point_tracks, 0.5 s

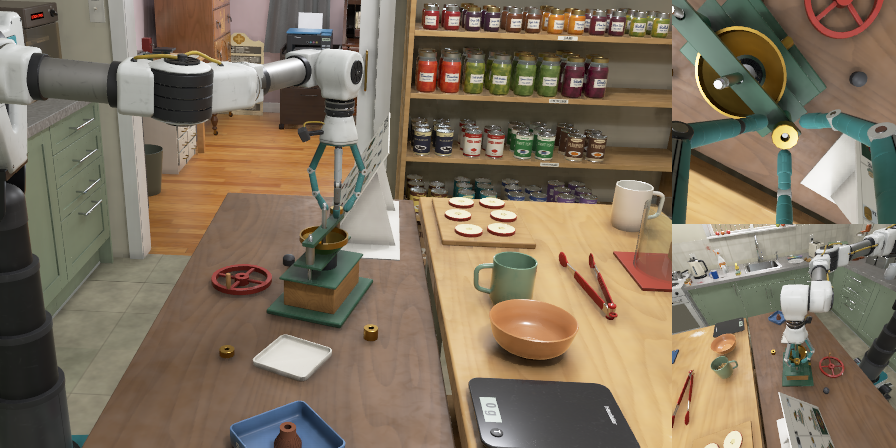R 1 -32 1501, -3 93 37, -1 -37 93, 38, tips 0 -26 199, 22 12 199, -21 13 199. Base. Camera 700, 3 -93 -37
0: (337.1, 152.9, 1.457)
1: (335.4, 212.5, 1.474)
2: (335.1, 203.0, 1.528)
3: (0.000, -0.026, 0.199)
4: (0.022, 0.012, 0.199)
5: (-0.021, 0.013, 0.199)
base: (0.000, 0.000, 0.000)

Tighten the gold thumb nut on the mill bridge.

0: (337.0, 152.6, 1.457)
1: (348.7, 209.0, 1.494)
2: (322.4, 205.9, 1.508)
